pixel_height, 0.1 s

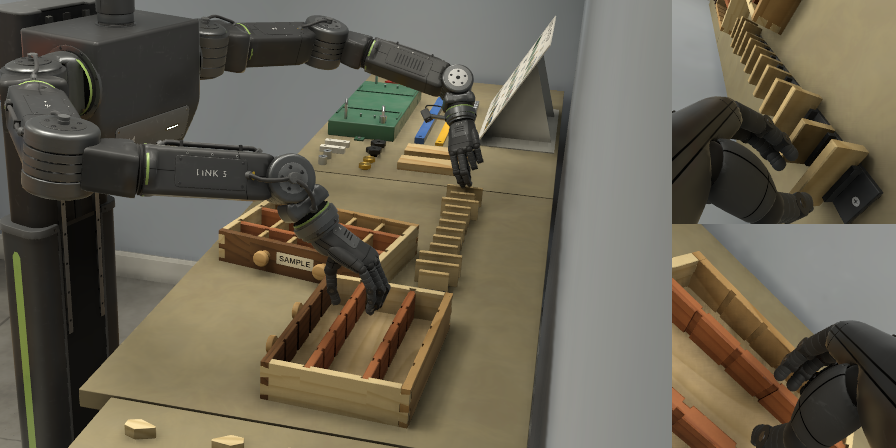R 51 616 1240, 2 100 1, 98 -2 -20, 39, tips 13 14 104, 18 65 106, 3 65 105, -10 65 103, -23 67 91. L 295 658 1899, 33 94 -8, 23 0 97, 27, tips 13 -20 105, 20 -59 105, 5 -59 105, -8 -34 55, -18 -33 50. Base. Camera 720, 2 38 93, 100 -4 0

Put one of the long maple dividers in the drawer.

R353299104500500500499t500500500i500500500m500499500r500500500 L465183051500500500493t500493500i500505500m500505500r500500500l500500500 B500500500
